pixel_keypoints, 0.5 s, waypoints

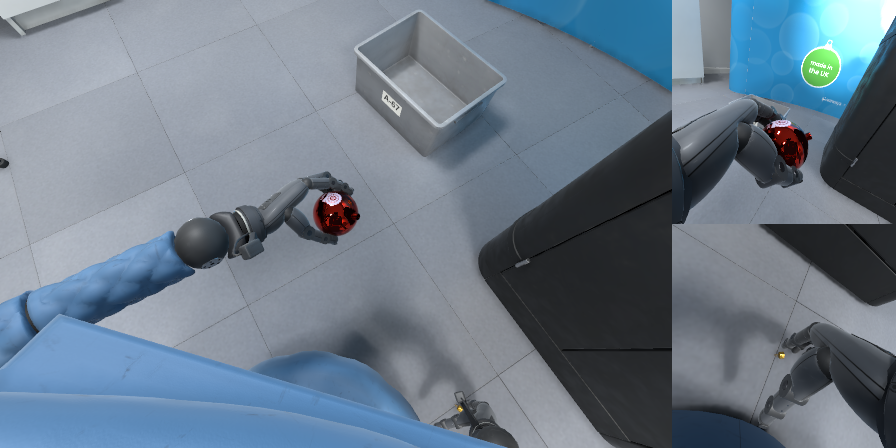R 288 462 796, -42 46 78, 86 -9 51, 96, tips 17 -13 122, 29 102 125, 6 107 125, -18 107 121. L 0 -14 576, 80 31 51, -24 95 -20, 71, tips 17 -7 123, 28 -94 125, 6 -95 125, -16 -89 121. Head 15 69. Camera 969, 0 -36 -93

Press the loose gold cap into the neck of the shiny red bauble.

R659786491602801491635773492t500500500i501504498m500489501r500495501 L437450500494518503504456498t506463493i498526500m499514499r500500500 E499500
